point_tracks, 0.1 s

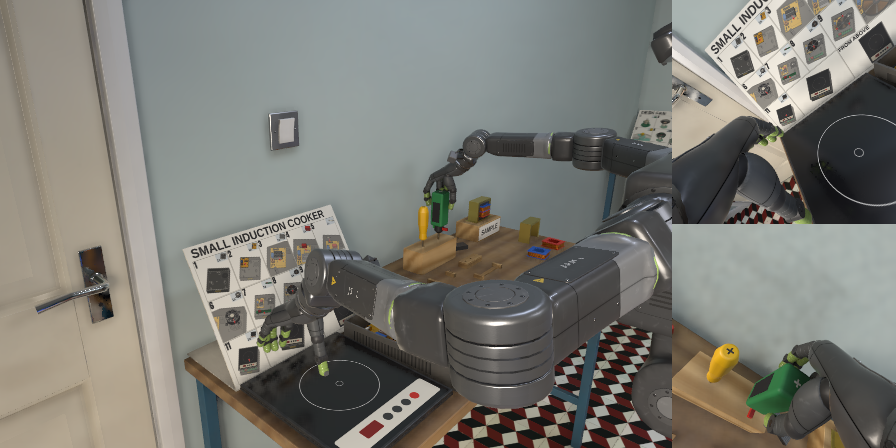R 324 -64 1545, 2 95 32, -72 -21 67, 60, tips 15 9 124, 24 84 125, 6 84 125, -10 40 66, -21 39 60. L -62 229 869, 2 95 32, 70 22 -68, 96, tips 15 12 123, 21 -106 124, 4 -106 125, -13 -107 122, -28 -104 102. Base. Camera 627, -2 -95 -32
0: (441.1, 164.3, 1.507)
1: (450.3, 204.7, 1.518)
2: (428.3, 200.0, 1.572)
3: (0.015, 0.009, 0.124)
4: (0.024, 0.084, 0.125)
5: (0.006, 0.084, 0.125)
6: (-0.010, 0.040, 0.066)
7: (-0.021, 0.039, 0.060)
10: (296.8, 291.9, 0.830)
11: (322.2, 367.6, 0.829)
12: (278.9, 341.1, 0.908)
13: (0.015, 0.012, 0.123)
14: (0.021, -0.106, 0.124)
15: (0.004, -0.106, 0.125)
16: (-0.013, -0.107, 0.122)
17: (-0.028, -0.104, 0.102)
base: (0.000, 0.000, 0.000)

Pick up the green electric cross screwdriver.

0: (441.0, 164.4, 1.507)
1: (448.8, 204.5, 1.522)
2: (429.6, 200.3, 1.569)
3: (0.015, 0.015, 0.124)
4: (0.024, 0.079, 0.125)
5: (0.006, 0.079, 0.125)
6: (-0.010, 0.041, 0.066)
7: (-0.021, 0.039, 0.059)
10: (296.8, 292.0, 0.830)
11: (322.1, 367.7, 0.829)
12: (278.8, 341.1, 0.908)
